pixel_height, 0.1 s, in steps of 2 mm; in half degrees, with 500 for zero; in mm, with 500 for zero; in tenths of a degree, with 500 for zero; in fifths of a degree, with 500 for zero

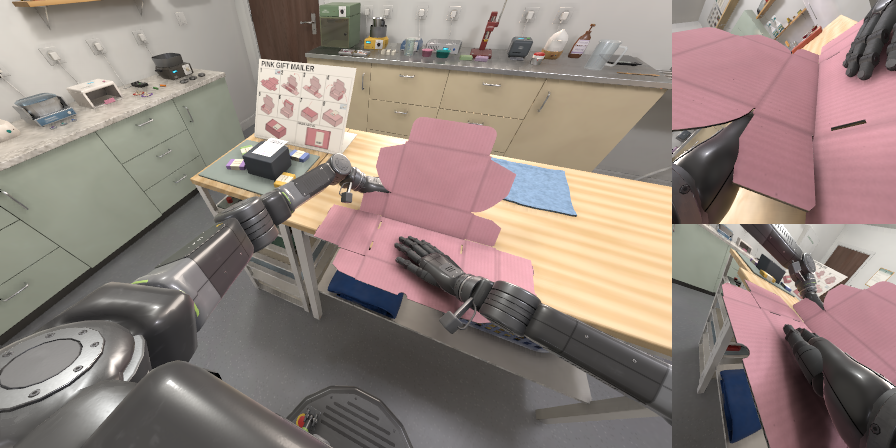R 190 547 302, -22 94 27, -39 -34 86, 29, tips 55 104 75, 27 142 98, 4 154 101, -18 146 96, -40 123 85. L 153 531 546, 34 94 0, -94 34 -2, 29, tips 55 -104 75, 27 -143 96, 4 -153 102, -18 -145 97, -40 -123 85. Base. Head 24 44. Camera 1353, -2 74 68, 100 3 0

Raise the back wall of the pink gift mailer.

R414282397492500499485i499497503m500490510r501492509l499498503 L387208422501514505500t501500500m500500500r499500500 B500500500
